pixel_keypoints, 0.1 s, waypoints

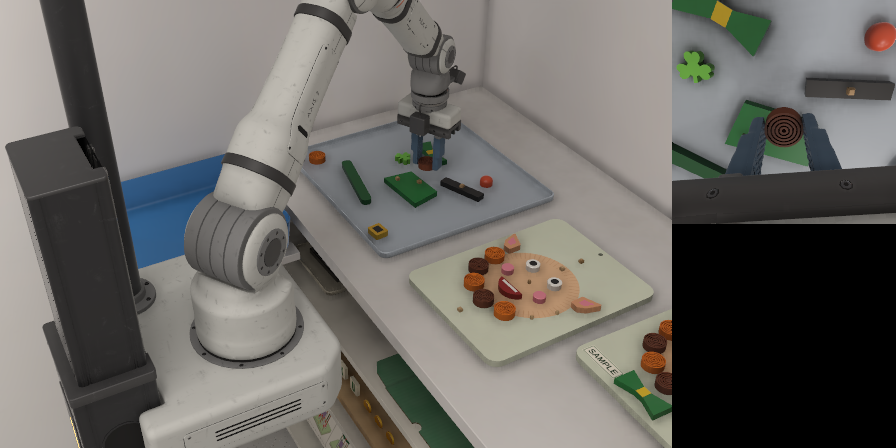R 175 -123 1721, 3 81 59, 81 32 -48, 32. Base. Camera 1808, -3 -81 -58

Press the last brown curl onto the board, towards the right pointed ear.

R609351460602433458611439466 B500500500
